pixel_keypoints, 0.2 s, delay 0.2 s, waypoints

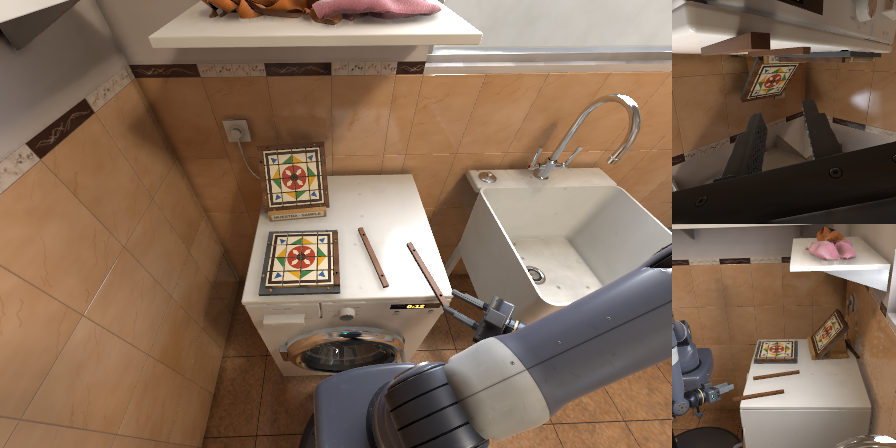R 291 195 686, -74 -36 56, -59 75 -29, 36. Base. Camera 712, 0 -67 -75

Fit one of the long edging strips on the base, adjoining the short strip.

R662685500624618506609639509 B500500500
